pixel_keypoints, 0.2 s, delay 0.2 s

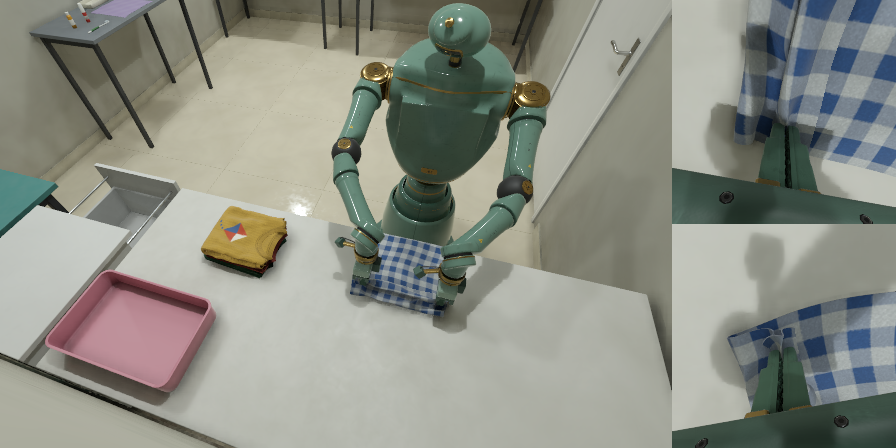R 86 174 1069, 1 69 72, 30 -69 66, 2. L 308 224 1017, 1 69 73, 32 -69 65, 2. Base. Camera 964, -3 -62 -78

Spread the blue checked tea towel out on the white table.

R530542506527581508527576503 L612573506603605503603611509 B507500500
